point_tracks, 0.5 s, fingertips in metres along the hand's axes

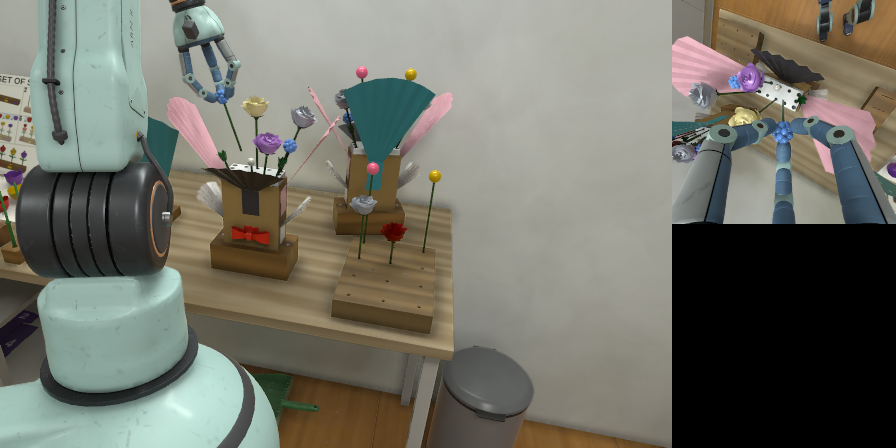R -220 -249 931, 26 88 40, -90 6 44, 22, tips 0 -19 146, 15 8 146, -17 10 146. Base. Camera 570, 7 -88 -47
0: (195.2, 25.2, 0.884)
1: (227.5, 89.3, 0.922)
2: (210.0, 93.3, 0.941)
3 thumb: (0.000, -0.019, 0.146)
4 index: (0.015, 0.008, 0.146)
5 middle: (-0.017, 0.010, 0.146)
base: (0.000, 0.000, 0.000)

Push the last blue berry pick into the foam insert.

0: (190.7, 44.4, 0.902)
1: (219.7, 107.0, 0.945)
2: (208.7, 109.3, 0.956)
3 thumb: (0.000, -0.010, 0.142)
4 index: (0.004, 0.002, 0.140)
5 middle: (-0.004, 0.001, 0.139)
